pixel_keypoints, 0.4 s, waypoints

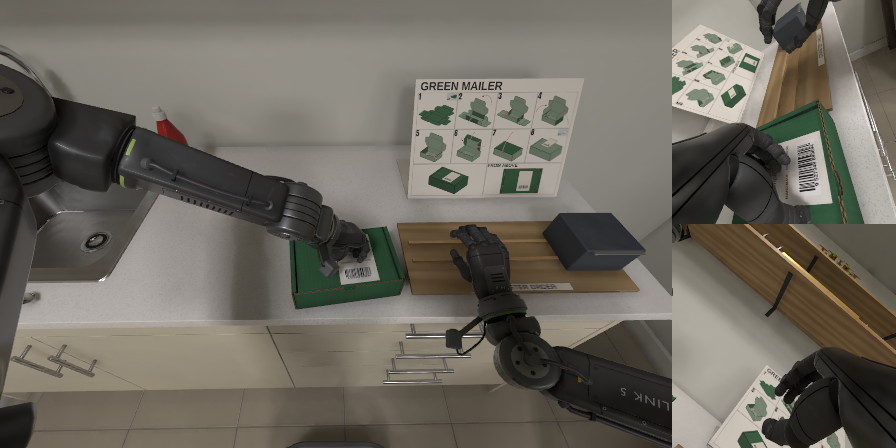R 218 37 508, -10 -34 94, -5 -94 -34, 24, tips 13 21 104, 17 57 105, 4 58 105, -10 58 102, -23 60 92. L 22 77 547, -4 69 72, -82 39 -42, 44, tips 12 -11 104, 18 -68 105, 3 -68 106, -10 -68 102, -23 -70 92. Base. Head 0 48. Camera 1447, 0 -67 -74

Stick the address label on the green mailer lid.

R661581498617543497619515501t500500500m499500500r500499500l500500500 L516510494499582498523561493t500500500i500500500m500501500r500500500l500500500 B501500500
